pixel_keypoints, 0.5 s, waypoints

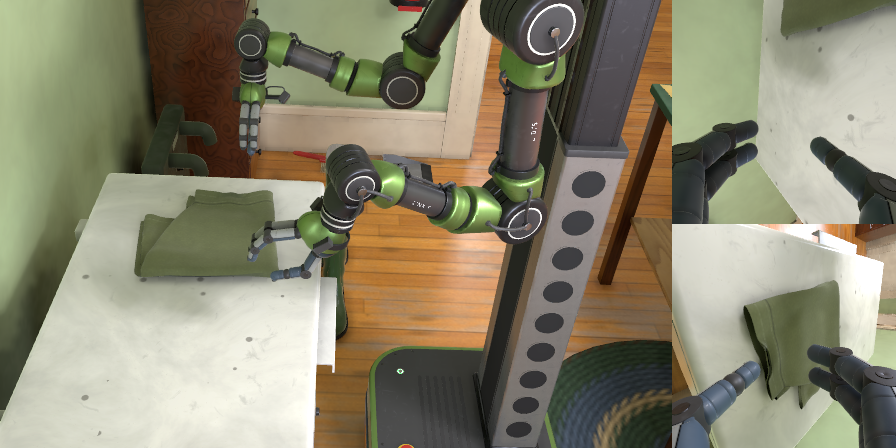R -194 -177 1783, -4 99 -10, 1 -10 -100, 43, tips 0 -30 145, 12 29 147, -12 29 146. L -119 67 1372, -83 45 33, 56 65 52, 47, tips 0 33 146, 12 -31 147, -12 -31 147. Base. Camera 1929, 4 -79 -61

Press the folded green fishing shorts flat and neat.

R439290510430373516420349491t500476500i500524500m500524500 L496508497456583504419523487t500521500i500478500m500478500 B500500500
